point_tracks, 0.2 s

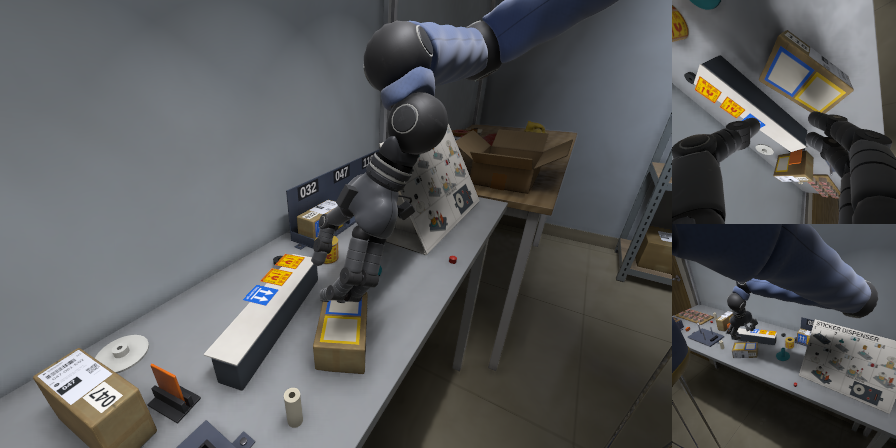R -12 79 541, -45 80 41, 34 57 -74, 62, tips 0 -43 177, 15 41 178, -15 41 178. Base. Camera 458, -3 -89 -45
0: (363.1, 212.0, 0.492)
1: (319.9, 255.3, 0.571)
2: (336.4, 289.8, 0.510)
3: (0.000, -0.043, 0.177)
4: (0.015, 0.041, 0.178)
5: (-0.015, 0.041, 0.178)
base: (0.000, 0.000, 0.000)

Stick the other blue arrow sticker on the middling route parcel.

0: (327.8, 202.1, 0.499)
1: (298.1, 252.6, 0.578)
2: (320.4, 282.1, 0.521)
4: (0.015, 0.042, 0.178)
